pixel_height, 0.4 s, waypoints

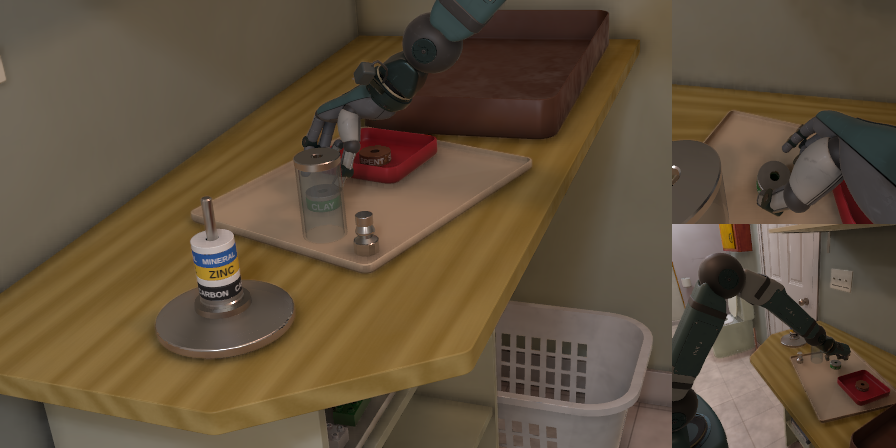R -68 515 1279, -39 88 -28, -59 0 81, 39, tips 15 10 124, 15 84 126, 7 43 74. Base. Camera 565, -4 42 91, 100 10 0

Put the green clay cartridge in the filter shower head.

R323192021500500500500t500500500i500500500m500500499 B500500500
